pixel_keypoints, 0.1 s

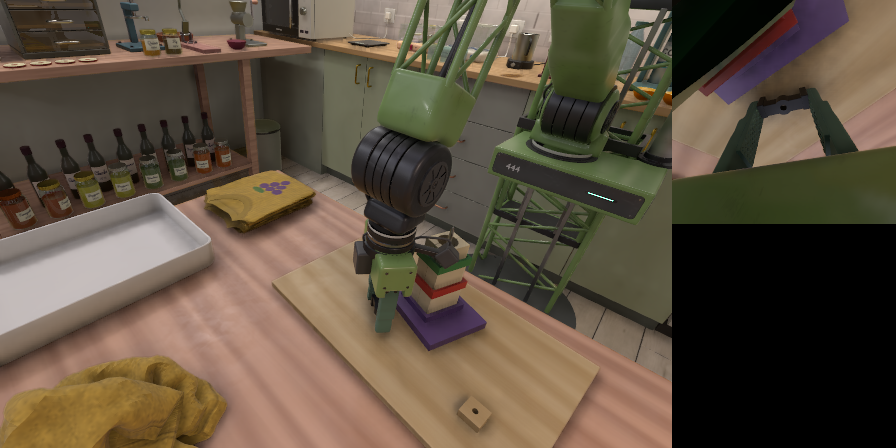R 66 137 546, -4 83 56, 10 56 -82, 54. Base. Camera 437, 5 -83 -56

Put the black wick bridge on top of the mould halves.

R551523478536594475547642487 B500500500
